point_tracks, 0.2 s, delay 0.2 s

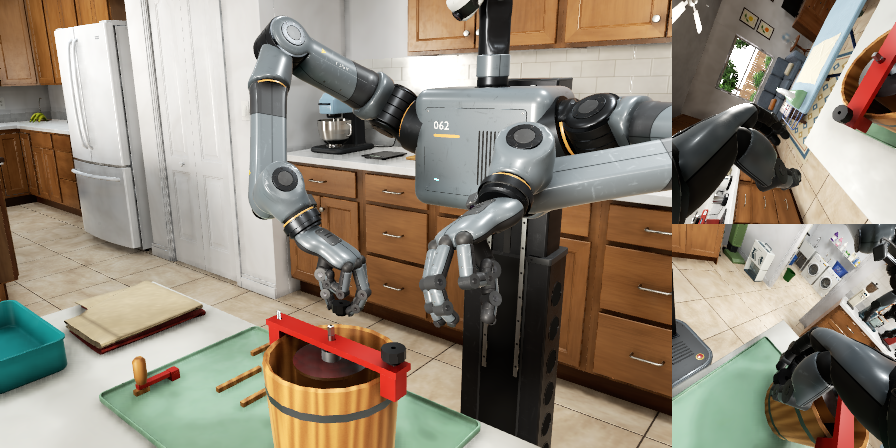R 11 132 939, 3 97 24, 89 9 -46, 22, tips 17 27 123, 25 64 124, 6 67 124, -13 42 57. L 150 100 639, 4 98 -19, 86 6 51, 49, tips 17 -14 124, 27 -80 125, 6 -80 125, -13 -40 67. Camera 576, -3 -96 -26
0: (339.7, 232.9, 0.909)
1: (330.3, 300.0, 0.948)
2: (352.9, 303.9, 0.929)
3: (0.017, 0.027, 0.123)
4: (0.025, 0.064, 0.124)
5: (0.006, 0.067, 0.124)
6: (-0.013, 0.042, 0.057)
10: (457.6, 208.1, 0.661)
11: (487.8, 310.2, 0.657)
12: (442.9, 311.2, 0.621)
13: (0.017, -0.014, 0.124)
14: (0.027, -0.080, 0.125)
15: (0.006, -0.080, 0.125)
16: (-0.013, -0.040, 0.067)

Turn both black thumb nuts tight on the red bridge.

0: (291.8, 209.3, 0.841)
1: (286.8, 284.3, 0.872)
2: (304.6, 284.0, 0.871)
3: (0.018, 0.041, 0.119)
4: (0.024, 0.056, 0.122)
5: (0.006, 0.059, 0.122)
6: (-0.013, 0.041, 0.058)
10: (411.0, 207.3, 0.663)
11: (427.8, 300.0, 0.702)
12: (412.3, 313.4, 0.644)
13: (0.017, -0.016, 0.123)
14: (0.026, -0.078, 0.124)
15: (0.006, -0.078, 0.125)
